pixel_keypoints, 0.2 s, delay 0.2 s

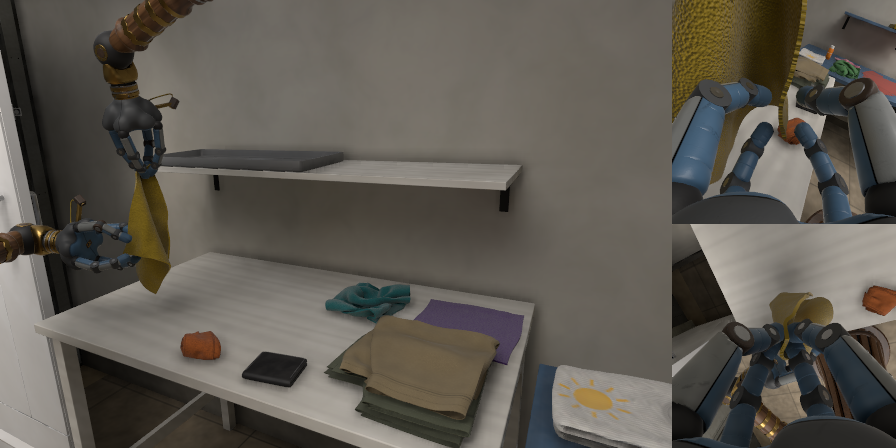R -481 -140 1138, 4 87 49, -5 49 -87, 2, tips 0 -11 179, 12 3 180, 1 11 183, -12 -5 181. L -512 59 1115, 99 8 -12, -3 -73 -68, 44, tips 0 32 179, 32 0 179, 0 -32 179, -32 0 178. Base. Camera 545, -3 -97 -25

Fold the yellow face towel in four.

R298347500311415497309418503t500517490i474497483m499469481r528505481 L252528500293523502300546498t500500499i500500500m500500500r500500500 B500500500
